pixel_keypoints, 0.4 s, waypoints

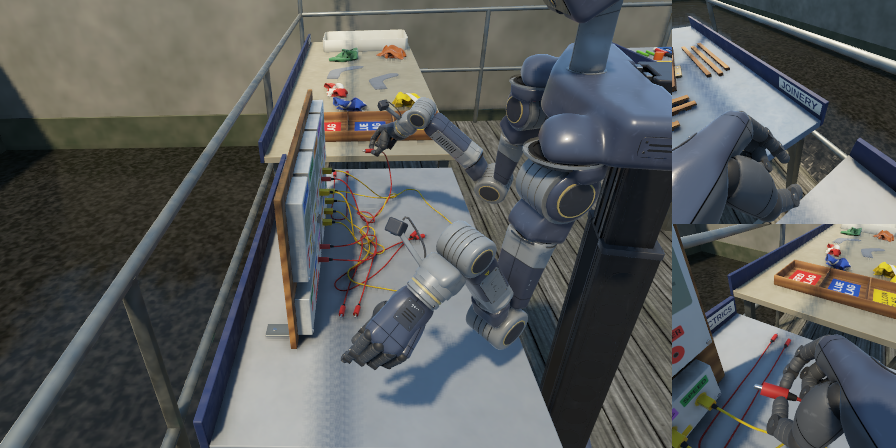R 114 -224 1508, -50 75 44, -9 -55 83, 2, tips 19 33 107, 20 56 108, 6 44 63, -10 43 56, -22 41 51. L 27 197 756, -54 57 62, 41 -46 78, 15, tips 15 -26 124, 15 -68 126, 6 -44 74, -10 -40 66, -21 -39 59. Base. Camera 809, -3 -85 -53

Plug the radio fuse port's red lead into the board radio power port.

R538352488517397499518395494t502513493i501487493m500501499r500500500l500501500 L562632500519674498512692503t500500500i500500500m500500500r500500499l499500499
